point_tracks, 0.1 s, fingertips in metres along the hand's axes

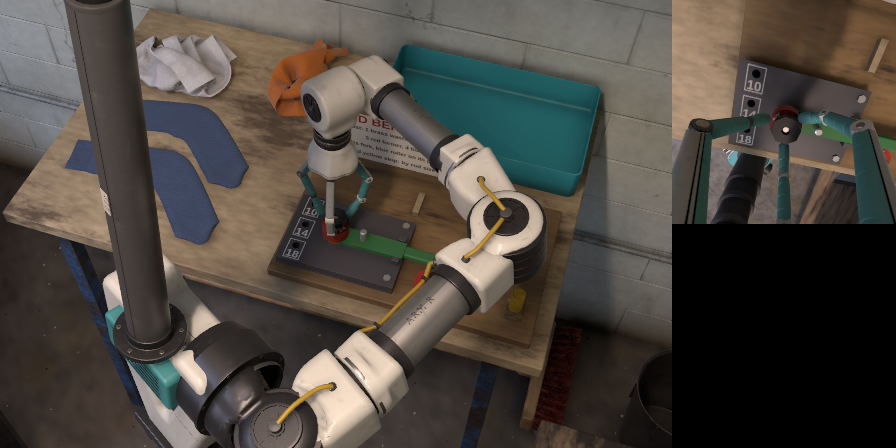R -3 -12 1554, 1 61 79, 81 45 -36, 43, tips 0 -28 199, 25 14 199, -24 14 199. Camera 1330, -1 -60 -80
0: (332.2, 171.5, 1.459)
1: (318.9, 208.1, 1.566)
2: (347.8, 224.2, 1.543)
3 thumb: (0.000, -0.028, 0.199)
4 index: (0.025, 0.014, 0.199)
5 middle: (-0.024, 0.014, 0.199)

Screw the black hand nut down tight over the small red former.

0: (333.0, 172.4, 1.459)
1: (322.2, 210.3, 1.564)
2: (346.0, 223.5, 1.545)
3 thumb: (0.000, -0.022, 0.198)
4 index: (0.017, 0.010, 0.198)
5 middle: (-0.017, 0.010, 0.198)
